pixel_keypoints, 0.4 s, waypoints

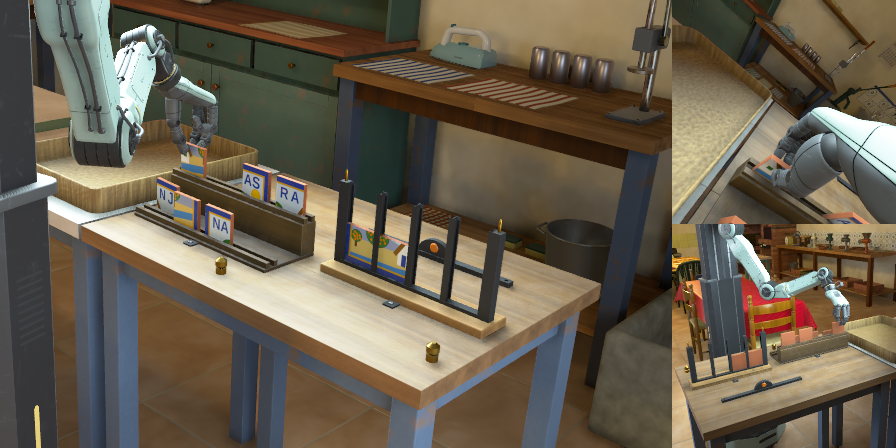R -315 -173 2005, -1 94 35, 67 -25 69, 15, tips 20 38 148, 31 71 150, 8 73 150, -13 48 79. Base. Camera 718, 7 -93 -35

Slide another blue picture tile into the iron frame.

R352301500351383503359381498t500505500i500491501m500492500r500500500
